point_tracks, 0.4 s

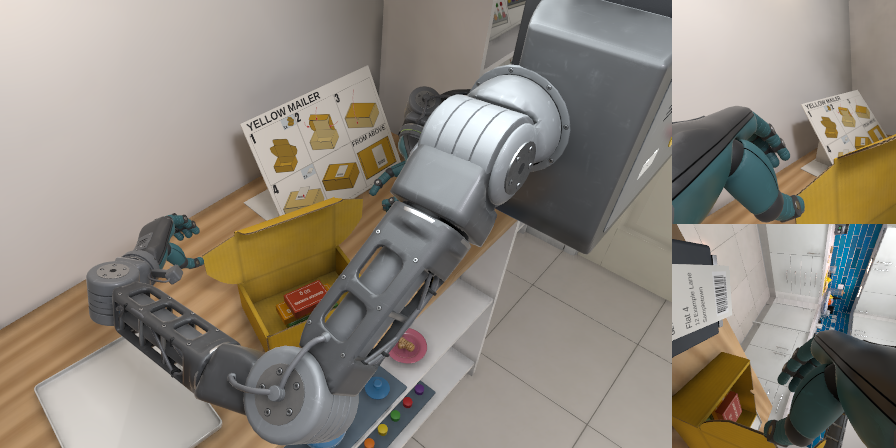R 99 -53 1136, -76 65 6, 50 63 -59, 44, tips 15 18 124, 21 76 125, 4 76 126, -13 77 122. L -258 40 985, 40 21 89, 28 90 -34, 44, tips 15 -18 124, 21 -77 125, 4 -77 125, -13 -77 122. Base. Camera 1794, -1 -74 -68
0: (425.6, 160.5, 1.129)
1: (373.7, 189.0, 1.155)
2: (390.3, 207.3, 1.118)
3: (0.015, 0.018, 0.124)
4: (0.021, 0.076, 0.125)
5: (0.004, 0.076, 0.126)
6: (-0.013, 0.077, 0.122)
10: (146.3, 232.5, 0.878)
11: (196.7, 261.2, 0.974)
12: (189.9, 229.2, 0.995)
13: (0.015, -0.018, 0.124)
14: (0.021, -0.077, 0.125)
15: (0.004, -0.077, 0.125)
16: (-0.013, -0.077, 0.122)
base: (0.000, 0.000, 0.000)

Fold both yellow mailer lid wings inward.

0: (420.4, 153.5, 1.147)
1: (367.7, 179.3, 1.161)
2: (385.2, 198.4, 1.129)
10: (140.9, 228.7, 0.896)
11: (192.8, 259.0, 0.987)
12: (186.5, 228.4, 1.012)
14: (0.021, -0.077, 0.126)
